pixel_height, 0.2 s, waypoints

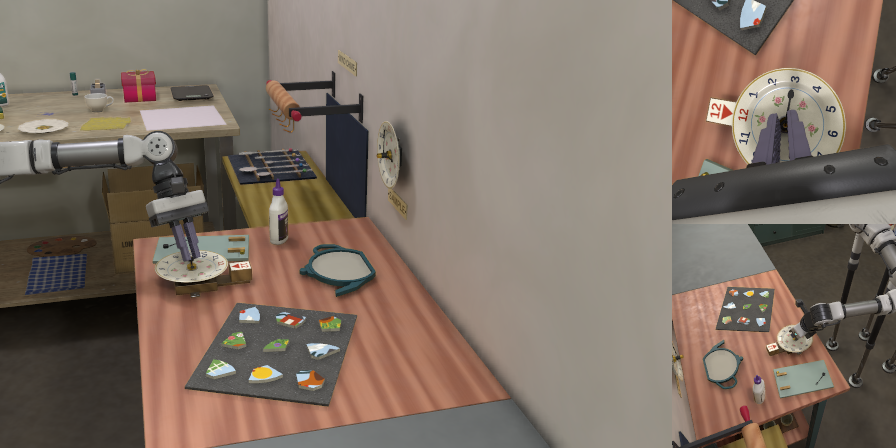R -288 672 1404, 30 87 -40, -80 0 -59, 10. Base. Camera 744, 0 39 92, 100 -1 0

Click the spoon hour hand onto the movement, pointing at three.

R190255068500500500515 B500500500
